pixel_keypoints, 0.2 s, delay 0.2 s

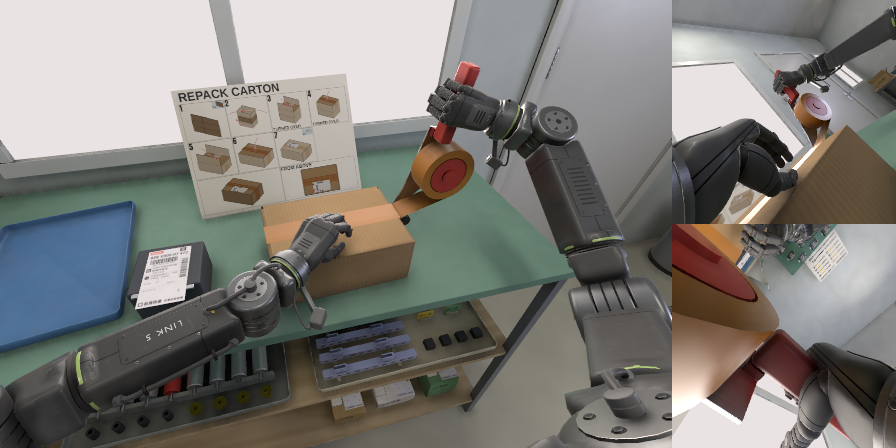R 164 -225 582, -56 -61 56, -79 19 -58, 16, tips -15 -4 98, 18 24 67, 5 25 66, -6 23 66, -15 27 67. L 12 28 578, 45 3 89, -34 93 14, 11, tips 13 -29 103, 18 -52 105, 3 -53 105, -11 -53 102, -23 -55 92. Base. Head -26 41. Camera 1345, 0 -75 -66

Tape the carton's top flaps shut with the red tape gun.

R644333471595291473584289478t501504502i500500498m500501495r500499493l503497492 L471528519499550520511500512t492535500i500500500m500500500r500500500l501500500 B500500500
